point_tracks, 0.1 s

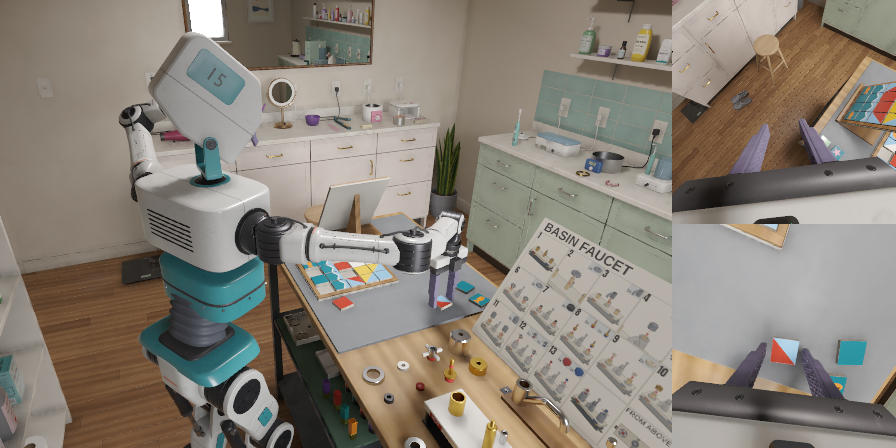R 319 227 1386, 0 90 44, 82 -25 52, 64. L -324 -305 1671, 17 57 80, 93 17 -32, 55. Base. Camera 850, 1 -89 -45
0: (444.8, 264.0, 1.333)
1: (430.6, 302.7, 1.364)
2: (450.1, 293.4, 1.408)
10: (234.8, 114.6, 1.574)
11: (255.2, 140.7, 1.659)
12: (237.3, 138.4, 1.683)
base: (0.000, 0.000, 0.000)

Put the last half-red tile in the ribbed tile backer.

0: (444.8, 264.0, 1.333)
1: (433.6, 301.2, 1.371)
2: (447.3, 294.6, 1.401)
10: (234.7, 114.6, 1.575)
11: (255.2, 140.7, 1.659)
12: (237.3, 138.4, 1.683)
